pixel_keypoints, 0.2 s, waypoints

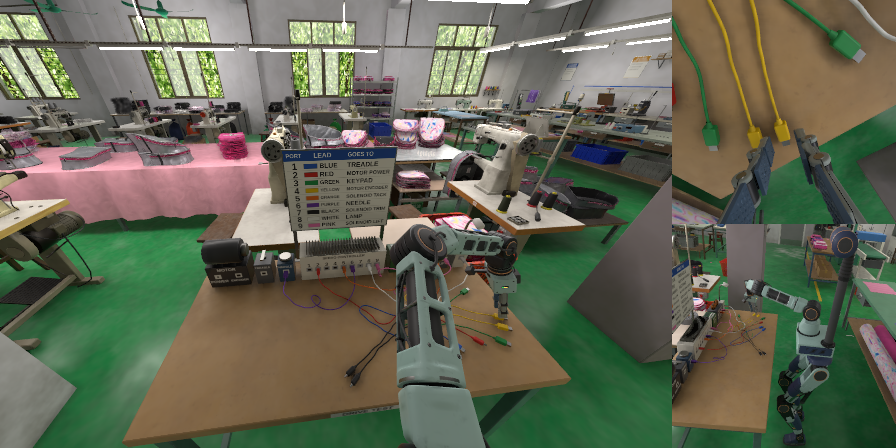R 577 295 786, 33 84 43, 24 -52 82, 31. Base. Head -6 32. Camera 722, 0 -85 -53

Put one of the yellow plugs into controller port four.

R658594516662639516657621515 B500500500 E500499
